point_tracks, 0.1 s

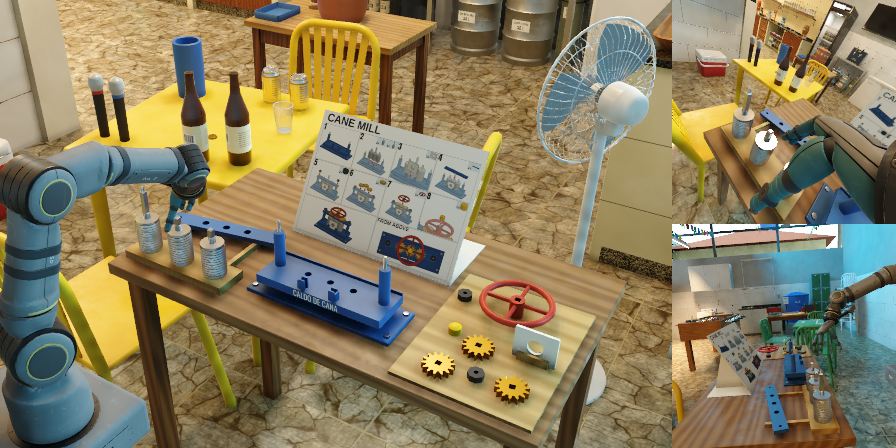R -323 -17 1568, -36 77 52, 20 -49 85, 81, tips 13 -8 104, 18 83 106, 3 87 105. Base. Camera 985, 0 -85 -52
0: (191.6, 167.0, 1.505)
1: (166.5, 226.9, 1.526)
2: (184.9, 203.3, 1.611)
3: (0.013, -0.008, 0.104)
4: (0.018, 0.083, 0.106)
5: (0.003, 0.087, 0.105)
base: (0.000, 0.000, 0.000)

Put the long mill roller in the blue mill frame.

0: (184.6, 164.6, 1.571)
1: (158.5, 221.2, 1.590)
2: (173.7, 198.0, 1.675)
4: (0.018, 0.087, 0.104)
